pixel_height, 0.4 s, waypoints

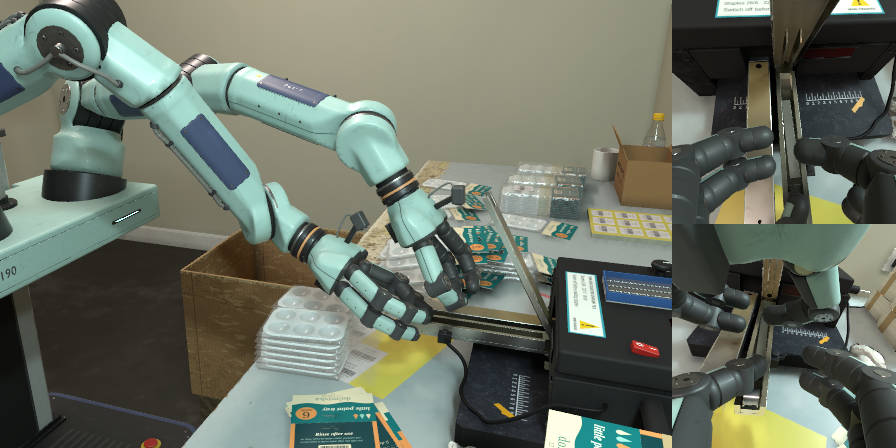R 114 413 784, 82 44 -37, -35 -13 -93, 34, tips 0 -29 177, 15 28 178, -15 28 178. L 187 397 799, 52 82 -24, -34 -6 -94, 17, tips 0 21 159, 15 -19 160, -15 -19 160. Camera 512, 0 33 94, 100 0 0

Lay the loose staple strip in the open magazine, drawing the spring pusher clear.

R432318094500500500501t500499499i500500499m500500499 L468267135501500502519t500511500i500489500m500489500
